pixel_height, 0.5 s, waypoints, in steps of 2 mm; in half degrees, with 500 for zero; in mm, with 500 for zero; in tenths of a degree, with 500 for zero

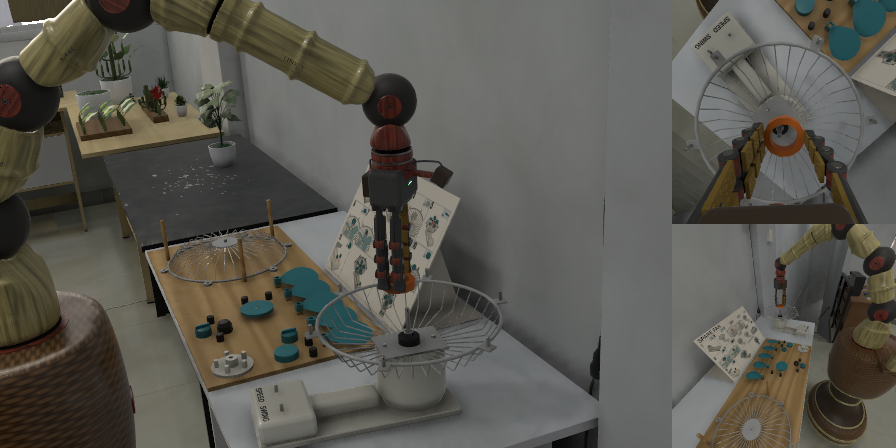R 58 508 1187, -1 100 2, 39 -1 92, 52. Base. Camera 1476, -3 33 94, 100 8 0

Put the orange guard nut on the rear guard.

R409306454499491498491 B500500500
